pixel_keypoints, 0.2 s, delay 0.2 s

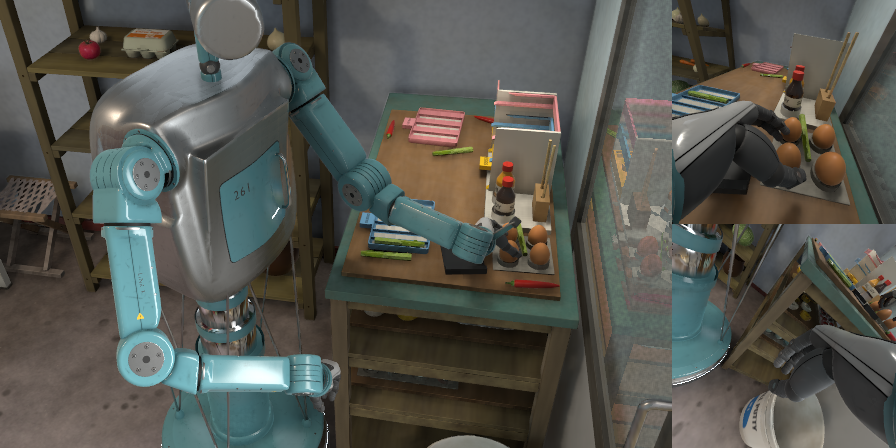R -24 369 1447, 3 80 59, 42 -55 72, 19, tips 15 30 124, 24 64 125, 6 64 126. L 396 46 1585, 74 38 56, 31 54 -78, 57, tips 15 -11 124, 24 -82 125, 6 -83 125. Base. Camera 1836, -3 -81 -59

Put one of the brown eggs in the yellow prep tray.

R485702500482773498492749502t500500500i500500500m500500500 L637510508676552510662527505t500493500i500505500m500505500 B500500500
